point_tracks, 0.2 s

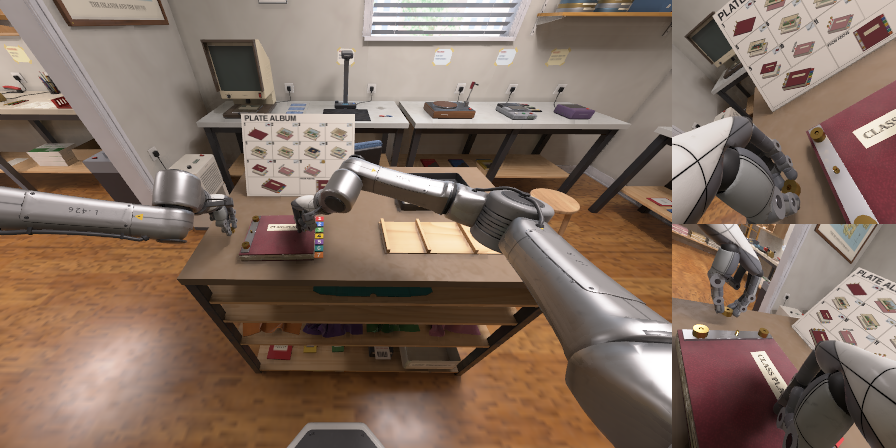R -107 17 686, -19 73 66, -63 -60 48, 0, tips 22 48 87, 18 55 135, 7 47 80, -11 44 72. L -320 11 673, 1 74 67, 16 66 -73, 12, tips 16 -35 134, 26 -64 136, 7 -62 135, -11 -45 61. Base. Head 0 42. Camera 516, 0 -74 -67
0: (303.8, 197.2, 0.607)
1: (302.0, 230.7, 0.681)
2: (298.3, 226.7, 0.691)
3: (0.022, 0.048, 0.087)
4: (0.018, 0.055, 0.135)
5: (0.007, 0.047, 0.080)
6: (-0.011, 0.044, 0.072)
10: (213.5, 193.6, 0.593)
11: (227.5, 230.3, 0.662)
12: (229.5, 223.1, 0.685)
13: (0.016, -0.035, 0.134)
14: (0.026, -0.064, 0.136)
15: (0.007, -0.062, 0.135)
16: (-0.011, -0.045, 0.061)
base: (0.000, 0.000, 0.000)
head: (0.001, 0.732)

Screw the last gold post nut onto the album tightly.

0: (304.2, 199.4, 0.612)
1: (302.5, 232.6, 0.686)
2: (298.9, 228.6, 0.696)
4: (0.016, 0.062, 0.136)
5: (0.006, 0.047, 0.080)
6: (-0.011, 0.043, 0.072)
10: (221.6, 190.2, 0.588)
11: (236.4, 225.9, 0.663)
12: (234.4, 222.2, 0.675)
13: (0.017, -0.046, 0.131)
14: (0.025, -0.057, 0.134)
15: (0.006, -0.059, 0.134)
16: (-0.011, -0.046, 0.060)
head: (0.003, 0.733)
